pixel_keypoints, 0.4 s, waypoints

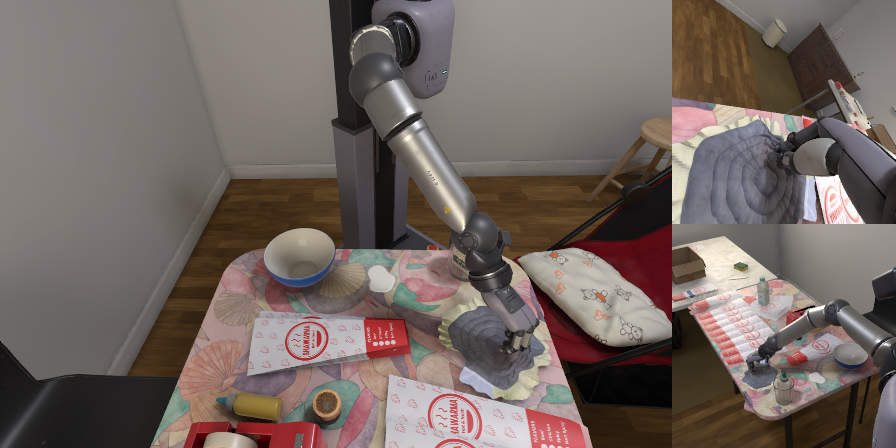R 294 194 656, 8 77 64, 55 50 -67, 0, tips 12 47 102, 19 41 105, 3 43 104, -11 44 103. Camera 621, -8 -76 -65

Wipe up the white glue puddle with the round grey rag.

R676588509650644523675675490t500467503i501523501m500521501r500521500
